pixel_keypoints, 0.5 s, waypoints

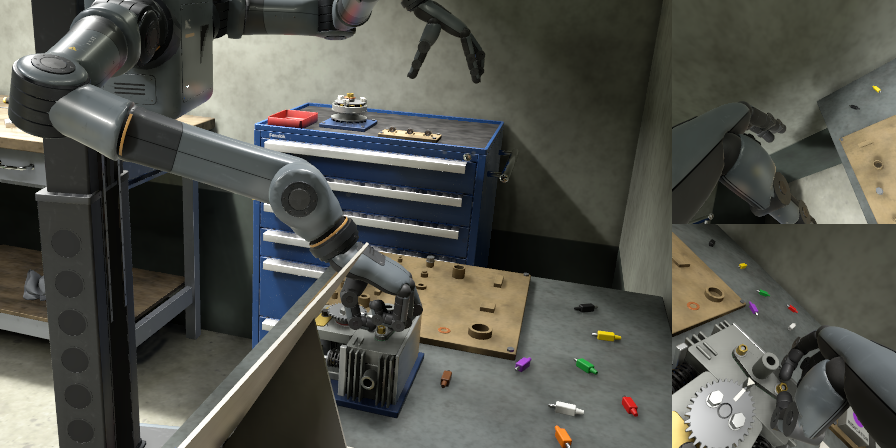R 61 143 969, 0 94 34, 99 4 -10, 4, tips 17 32 108, 25 61 109, 6 44 73, -13 40 65. L 204 -283 1373, -4 95 32, -99 -7 7, 96, tips 17 13 122, 29 -106 123, 6 -107 125, -18 -107 121. Base. Camera 522, 4 -95 -32

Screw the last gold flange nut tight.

R547532497535657497556657500t500499500i500500500m500500502r500500502 L613176500 B500500500
